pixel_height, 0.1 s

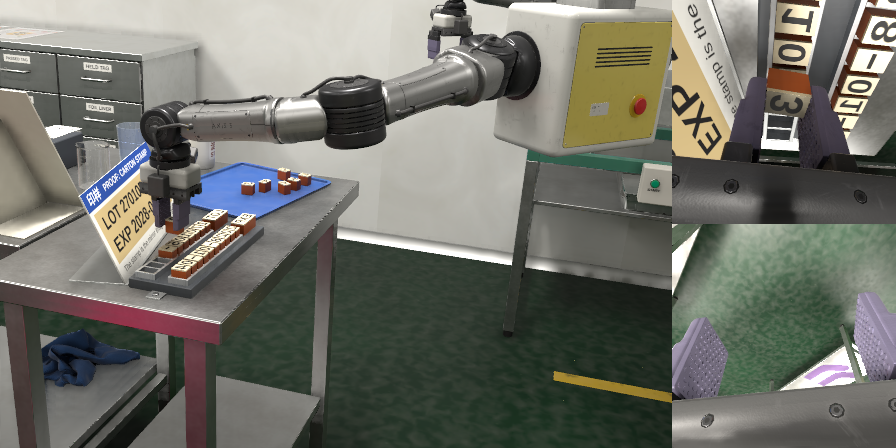R 318 272 2099, 0 100 0, 86 0 51, 94. L -270 483 1291, 1 100 1, 93 0 -36, 26. Base. Camera 572, 2 35 94, 100 -5 0

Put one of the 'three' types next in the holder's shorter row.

R448053301 L160231084499493501496 B500500500
